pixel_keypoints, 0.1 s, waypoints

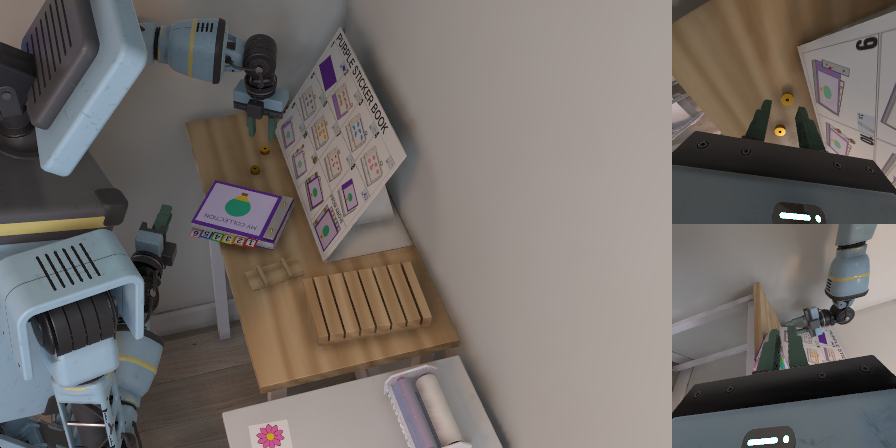R -342 -19 1723, 15 -74 65, 13 -64 -76, 12. L -165 -204 1919, -4 67 74, 95 25 -17, 35. Base. Camera 2154, 4 -68 -73

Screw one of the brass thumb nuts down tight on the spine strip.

R312552500330492500330477500 L426308505439374504414365505 B500500500
